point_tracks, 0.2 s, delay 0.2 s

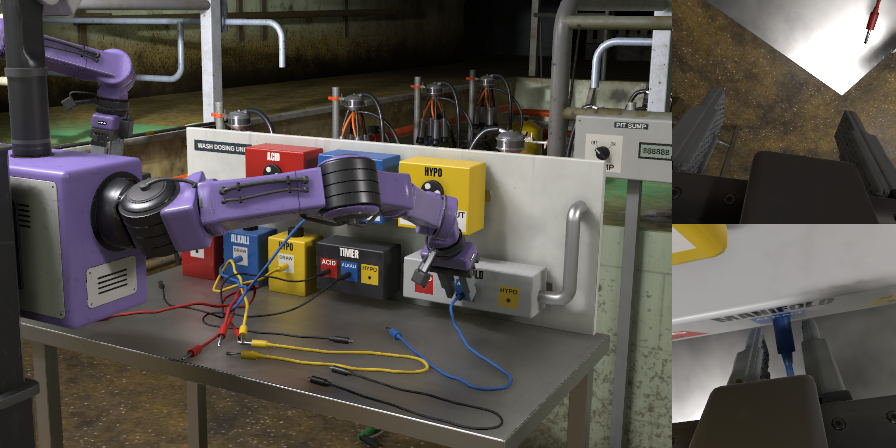R 242 130 1852, 29 70 65, 85 12 -51, 30. L -484 -112 2005, -14 96 23, -11 21 -97, 94. Base. Camera 610, 0 -98 -22
0: (446.2, 247.8, 1.773)
1: (447.7, 287.9, 1.864)
2: (471.6, 291.8, 1.839)
10: (109.8, 113.3, 1.977)
11: (95.3, 174.3, 1.949)
12: (113.8, 165.6, 2.060)
base: (0.000, 0.000, 0.000)

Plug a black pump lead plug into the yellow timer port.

0: (441.2, 239.2, 1.749)
1: (442.3, 280.2, 1.841)
2: (466.6, 284.0, 1.816)
10: (109.9, 113.3, 1.977)
11: (95.3, 174.3, 1.949)
12: (113.9, 165.5, 2.060)
